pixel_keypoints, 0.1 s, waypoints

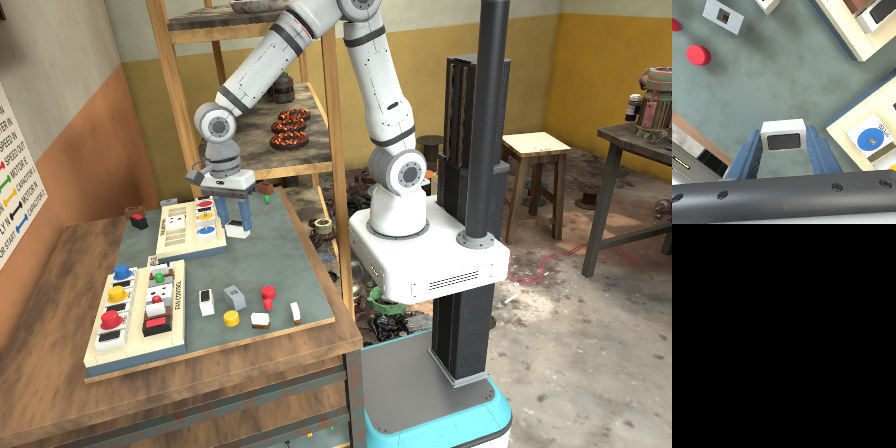R -218 -1 987, 8 88 47, -93 -10 35, 45. Base. Camera 566, -7 -88 -47

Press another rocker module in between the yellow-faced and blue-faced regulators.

R369409559393481566369483546 B501500500
